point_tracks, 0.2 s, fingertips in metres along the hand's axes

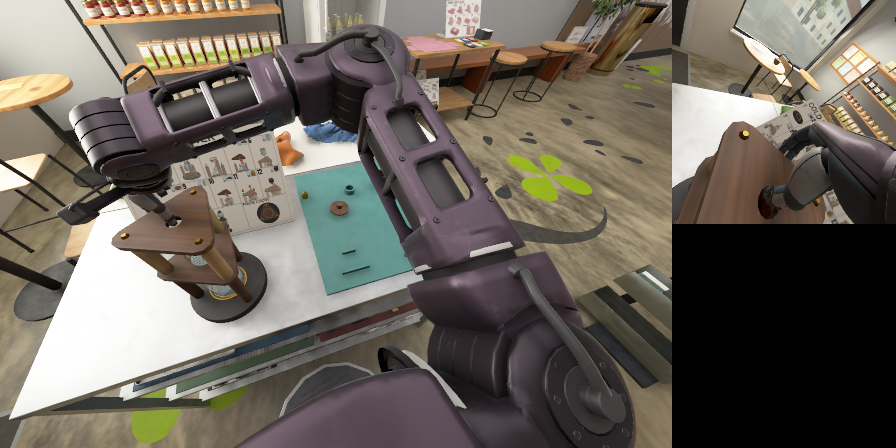R -308 -19 397, -3 58 81, -83 -47 31, 40, tips 13 14 105, 20 66 105, 6 67 105, -8 35 47, -18 35 43. Base. Head -28 52. Camera 1396, 0 -62 -78
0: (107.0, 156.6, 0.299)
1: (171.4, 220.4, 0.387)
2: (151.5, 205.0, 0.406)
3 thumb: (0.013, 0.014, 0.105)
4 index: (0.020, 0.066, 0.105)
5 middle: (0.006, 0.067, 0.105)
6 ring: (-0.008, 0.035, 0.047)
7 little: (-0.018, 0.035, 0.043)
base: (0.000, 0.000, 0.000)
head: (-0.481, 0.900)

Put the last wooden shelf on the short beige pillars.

0: (112.4, 161.6, 0.306)
1: (171.8, 221.2, 0.397)
2: (157.1, 209.8, 0.411)
3 thumb: (0.014, 0.028, 0.102)
4 index: (0.020, 0.058, 0.104)
5 middle: (0.006, 0.060, 0.104)
